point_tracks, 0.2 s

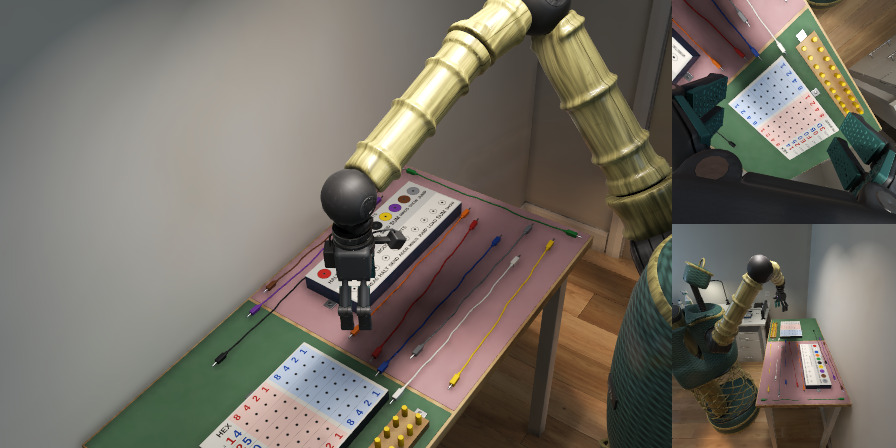R 40 134 1337, 9 76 65, -8 65 -75, 112. Base. Camera 1270, -9 -76 -65
0: (353.1, 249.2, 1.259)
1: (360.3, 273.5, 1.386)
2: (355.6, 329.1, 1.287)
base: (0.000, 0.000, 0.000)

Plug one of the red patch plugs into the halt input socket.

0: (353.2, 249.3, 1.258)
1: (360.3, 273.5, 1.386)
2: (355.7, 329.2, 1.287)
base: (0.000, 0.000, -0.109)
